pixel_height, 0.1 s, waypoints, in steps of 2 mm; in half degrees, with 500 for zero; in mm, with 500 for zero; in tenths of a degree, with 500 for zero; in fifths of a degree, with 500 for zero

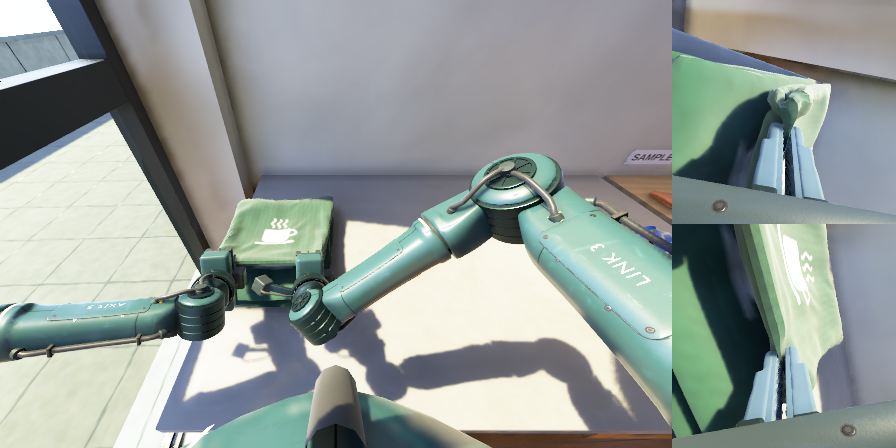R -67 445 372, -18 47 87, 0 -88 47, 5. L -236 442 377, -19 46 87, 0 -88 47, 4. Base. Head 0 41. Camera 1338, 0 66 75, 100 0 0

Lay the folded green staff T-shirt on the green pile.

R306269443500500500499 L229267444500500500496 B500500500 E500504
